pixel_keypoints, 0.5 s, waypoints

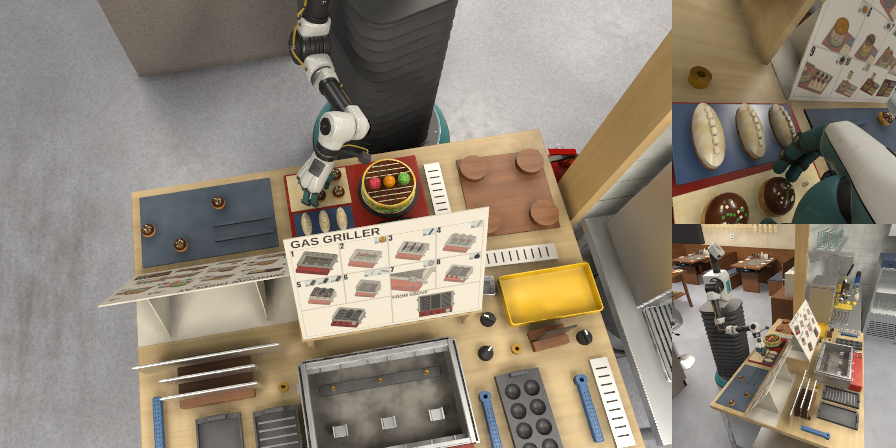R -44 -82 1642, 2 37 93, -58 76 -29, 42, tips 15 18 124, 24 75 126, 6 75 126, -10 41 62, -22 39 57. Base. Camera 1538, -2 -37 -93

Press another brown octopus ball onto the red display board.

R480414475488433476476456478t500500500i500501500m500500500r500500503l501500502 B500500500
